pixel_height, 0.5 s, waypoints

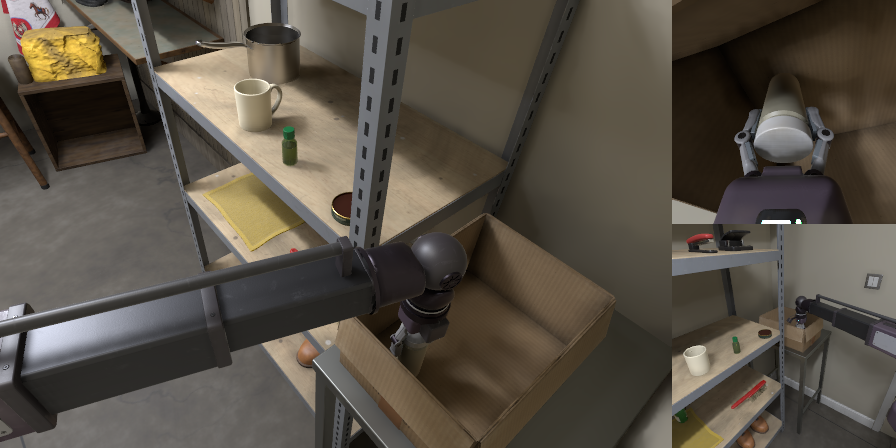R 143 618 380, -1 100 0, 91 1 41, 47. Camera 711, 3 69 72, 100 -4 0

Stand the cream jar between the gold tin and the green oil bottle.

R426292221500500500491
